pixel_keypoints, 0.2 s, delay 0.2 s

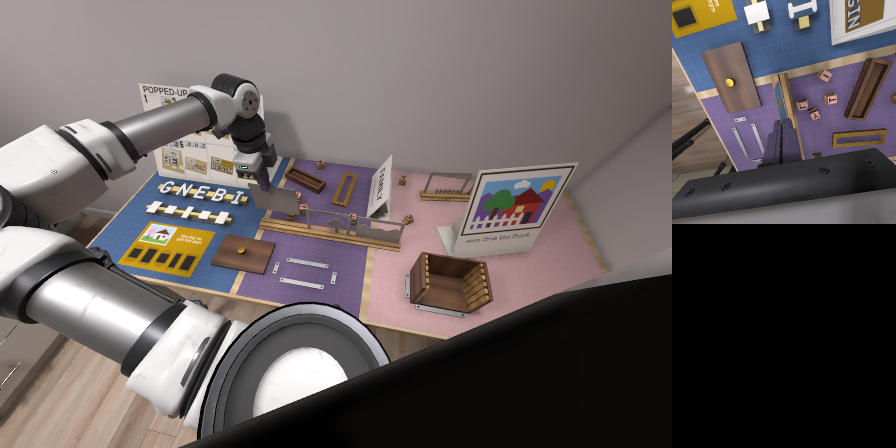R -183 -100 613, 0 59 80, 18 -79 58, 1. Base. Head -18 55. Camera 623, 0 -58 -82

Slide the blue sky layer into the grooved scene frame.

R409344335423421366426416360
